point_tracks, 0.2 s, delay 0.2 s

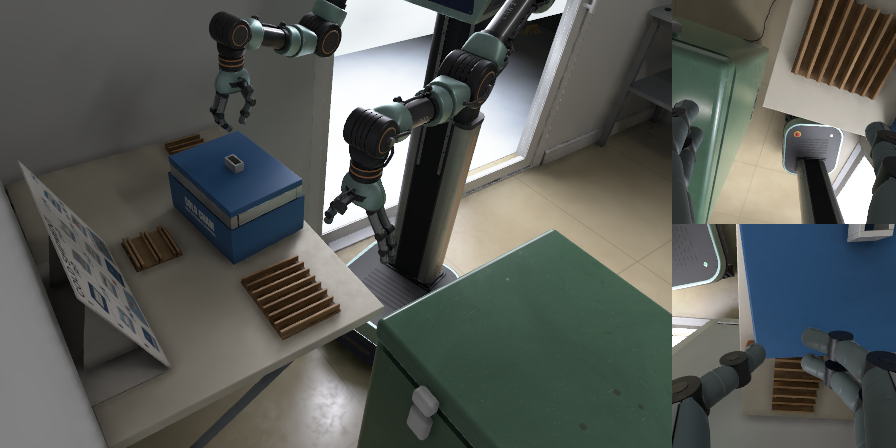R -258 -259 1396, -8 76 65, -74 39 -55, 28, tips 0 -23 144, 12 22 146, -12 21 146. L 42 22 1070, -7 75 66, -76 -47 46, 126, tips 0 75 145, 12 -74 147, -12 -74 147. Base. Camera 1806, 7 -75 -66
0: (231.2, 76.6, 1.319)
1: (241.2, 117.9, 1.409)
2: (225.4, 123.4, 1.383)
3: (0.000, -0.023, 0.144)
4: (0.012, 0.022, 0.146)
5: (-0.012, 0.021, 0.146)
10: (362.8, 185.6, 0.991)
11: (328.5, 217.0, 1.104)
12: (386.8, 253.1, 1.037)
13: (0.000, 0.075, 0.145)
14: (0.012, -0.074, 0.147)
15: (-0.012, -0.074, 0.147)
base: (0.000, 0.000, 0.000)

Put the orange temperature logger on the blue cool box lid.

0: (232.6, 68.4, 1.399)
1: (242.6, 107.6, 1.490)
2: (227.7, 112.9, 1.465)
3: (0.000, -0.023, 0.145)
5: (-0.012, 0.022, 0.146)
10: (362.9, 185.6, 0.991)
11: (328.5, 217.2, 1.103)
12: (386.8, 253.2, 1.037)
